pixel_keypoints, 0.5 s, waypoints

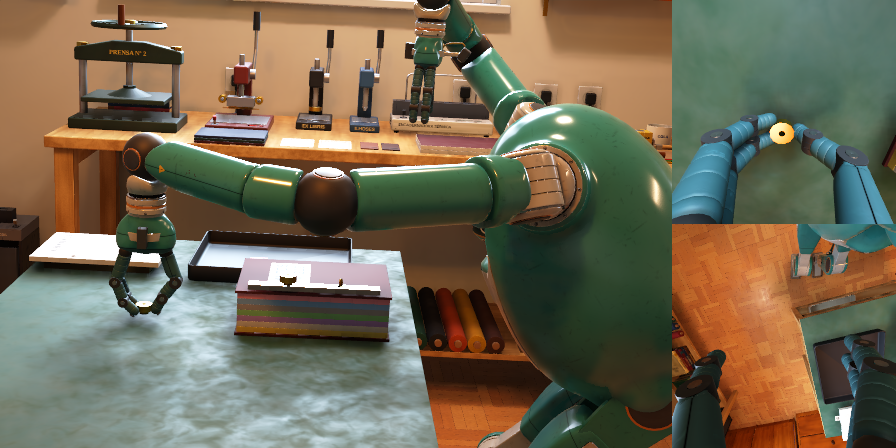R 176 -226 1936, -5 97 25, -22 23 -95, 126, tips 0 -75 146, 12 74 147, -12 74 147. L -297 125 1509, -6 97 25, 100 5 4, 16, tips 0 17 145, 12 -16 146, -12 -16 147. Base. Camera 538, 5 -97 -25

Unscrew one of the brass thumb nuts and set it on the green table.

R591240500 L312509500316621500304619501t500495498i500503499m500504499
